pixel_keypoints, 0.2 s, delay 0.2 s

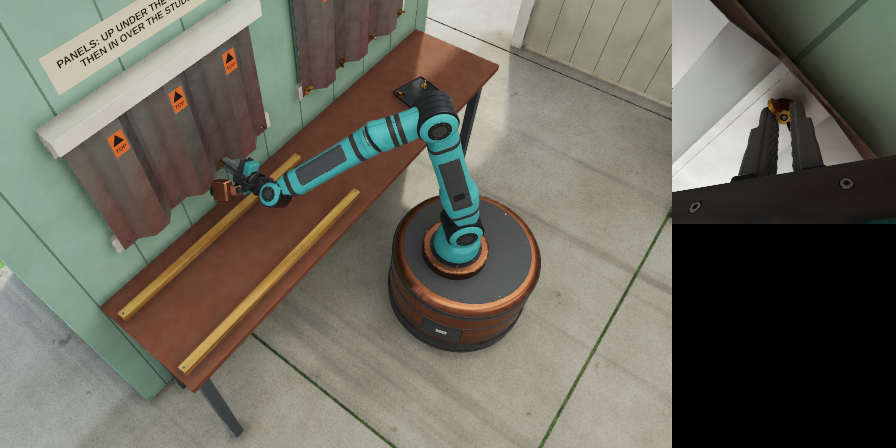R -367 -203 1790, -78 -49 37, -28 82 50, 12. Base. Camera 2289, -3 -57 -82

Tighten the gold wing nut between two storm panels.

R416433500392405506388411494 B500500500
